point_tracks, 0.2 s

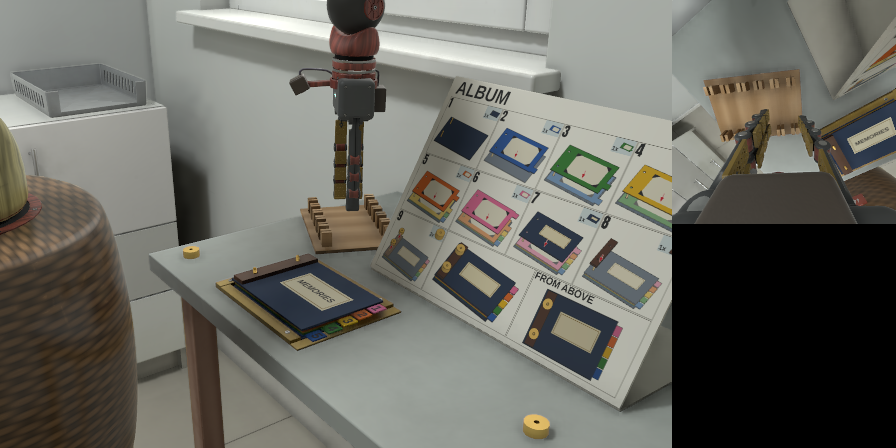R 22 -50 1134, -2 93 35, 10 35 -93, 46. Base. Camera 452, 0 -93 -37
0: (351.6, 114.1, 1.091)
1: (346.9, 184.3, 1.165)
2: (352.1, 197.7, 1.103)
base: (0.000, 0.000, 0.000)

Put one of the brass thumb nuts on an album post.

0: (369.6, 107.9, 1.130)
1: (367.5, 175.8, 1.204)
2: (367.3, 188.7, 1.143)
